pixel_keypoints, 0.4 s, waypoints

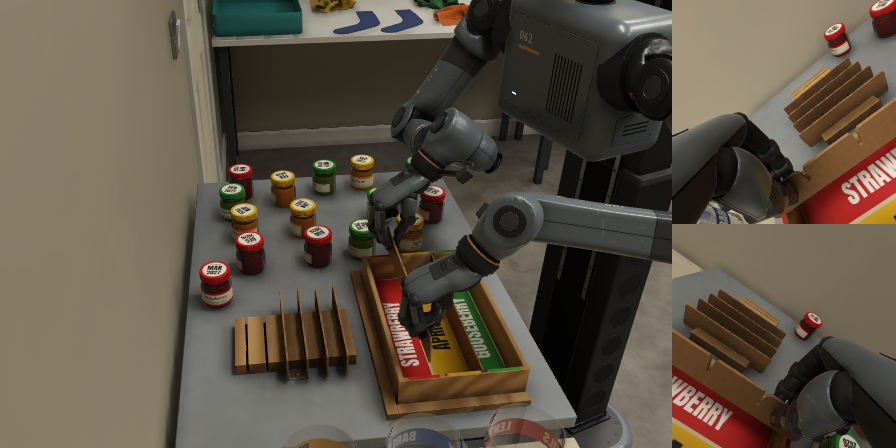R 103 30 1214, 0 90 44, -99 6 -13, 0, tips 16 41 124, 24 55 124, 6 55 125, -13 42 57. L 134 154 1014, -2 85 53, 99 -5 12, 0, tips 17 -39 123, 24 -53 124, 6 -53 125, -13 -42 57. Camera 793, 0 -85 -53

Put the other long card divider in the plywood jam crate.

R570436505575525506561527505t504528487i499488495m500485492r500499501 L609558505607652504595654504t504475488i499512494m500514492r500500500
